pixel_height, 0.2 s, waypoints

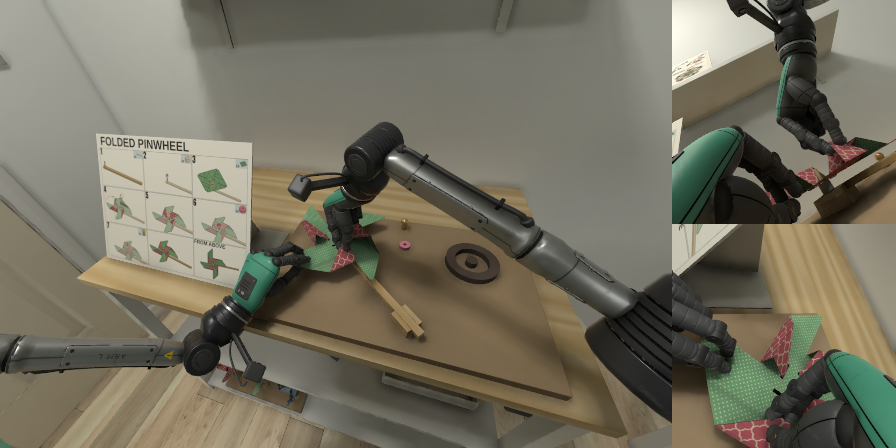R -10 350 362, 6 98 -17, -46 18 87, 0, tips 15 37 124, 24 51 126, 6 51 125, -10 42 57, -22 41 52. L -97 379 347, 56 40 72, -25 92 -32, 0, tips 15 -39 124, 24 -52 126, 6 -53 125, -10 -43 56, -22 -42 51. Base. Head 17 26. Camera 440, -5 64 77, 100 7 0

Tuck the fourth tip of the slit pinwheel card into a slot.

R342241091500500500501t500499500i500501500m500501500r500500500l500500500 L300260060500500500500t501489496i498508497m500503498r500500500l500500500 B500500500
